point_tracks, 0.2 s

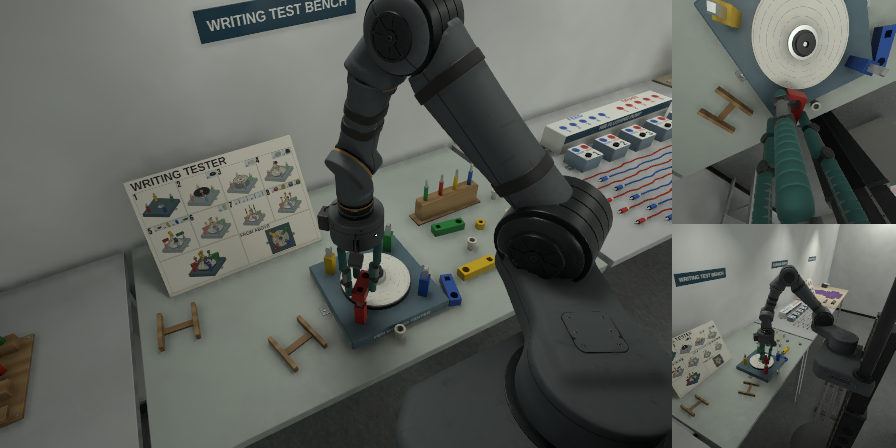R 49 122 843, 7 75 66, 77 -46 44, 41. Base. Camera 786, -7 -75 -66
0: (356.3, 239.9, 0.764)
1: (347.4, 289.1, 0.829)
2: (368.9, 273.9, 0.856)
base: (0.000, 0.000, 0.000)

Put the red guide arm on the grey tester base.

0: (356.4, 242.3, 0.768)
1: (348.5, 290.3, 0.835)
2: (367.9, 276.5, 0.859)
